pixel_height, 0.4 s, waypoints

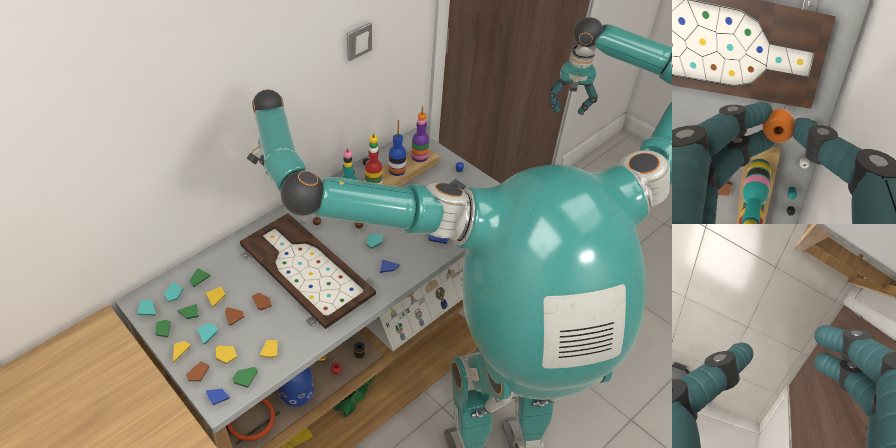R 599 1182 1580, 0 100 0, -94 -1 33, 45, tips 0 -32 145, 12 30 146, -12 31 146. L -203 1203 1347, -1 100 0, -73 -1 68, 12, tips 0 14 145, 12 -16 146, -12 -14 146. Base. Camera 1434, -3 71 70, 100 4 0

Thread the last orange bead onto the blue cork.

R569107253500500500501t500500500i500500500m500500500 L307158243500483499488t500488495i500511496m500509496 B500500500
